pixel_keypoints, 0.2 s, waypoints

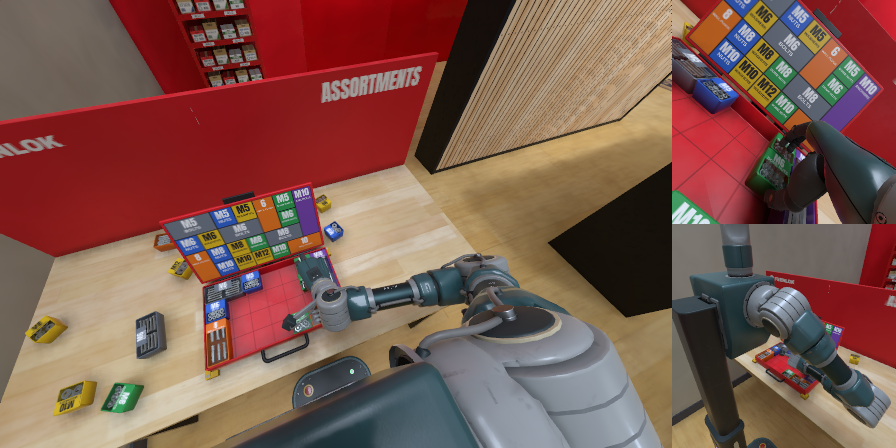R -87 161 692, -11 31 94, -47 -85 23, 65, tips 15 6 124, 24 86 126, 6 85 125, -10 42 58, -22 41 52. Base. Head -20 55. Camera 712, 0 -57 -82

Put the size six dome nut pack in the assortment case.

R470567506477595503464553506t500494500i500505500m500507500r500499505l500499503 B500500500
